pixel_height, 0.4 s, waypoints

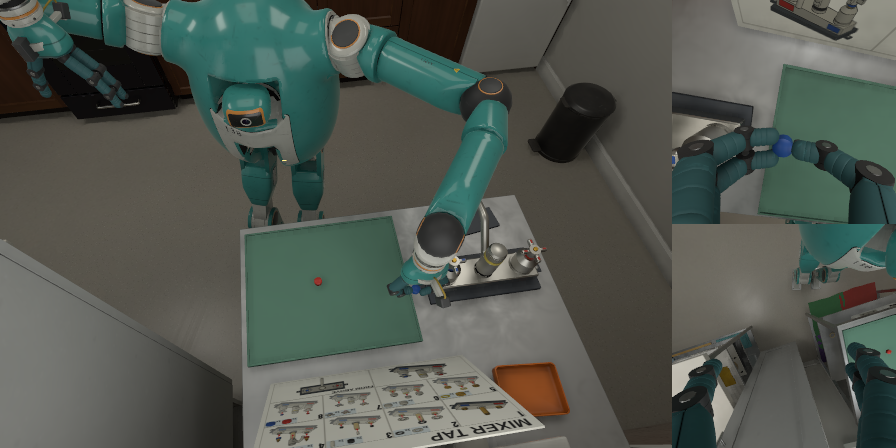R -484 489 572, 0 100 0, 99 0 -13, 126, tips 0 -75 146, 12 74 147, -12 74 147. L 157 769 284, -1 100 -2, -96 -2 -27, 10, tips 0 15 129, 12 -13 131, -12 -12 130. Base. Camera 877, -1 86 50, 100 1 0

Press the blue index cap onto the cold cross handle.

R080092389500500500500 L447261139501500500490t500498499i500502499m500501499 B500500500
